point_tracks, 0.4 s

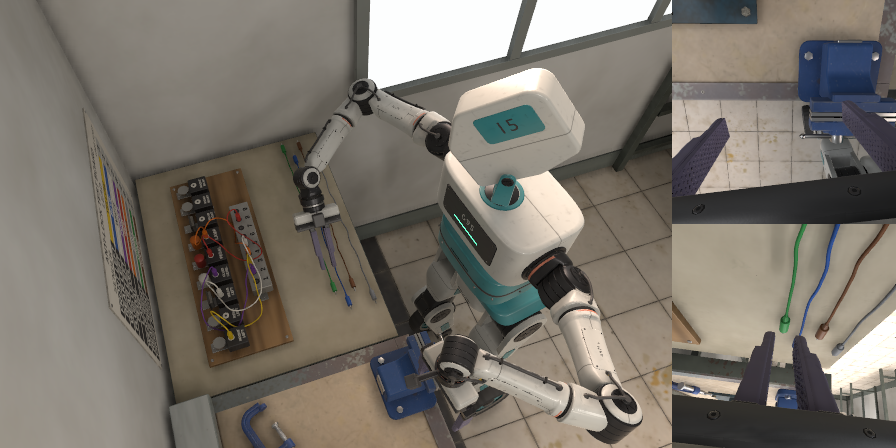R -23 115 1718, 23 95 23, 95 -27 15, 21. L 227 376 1289, 2 53 85, -45 -75 48, 128. Base. Camera 1576, -2 -53 -85
0: (317.2, 223.6, 1.690)
1: (320.1, 264.6, 1.715)
2: (333.7, 260.7, 1.721)
10: (446.9, 378.6, 1.187)
11: (421.6, 366.3, 1.324)
12: (458.2, 426.8, 1.253)
base: (0.000, 0.000, 0.000)

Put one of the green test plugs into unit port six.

0: (320.9, 237.9, 1.693)
1: (323.8, 278.6, 1.718)
2: (337.3, 274.7, 1.724)
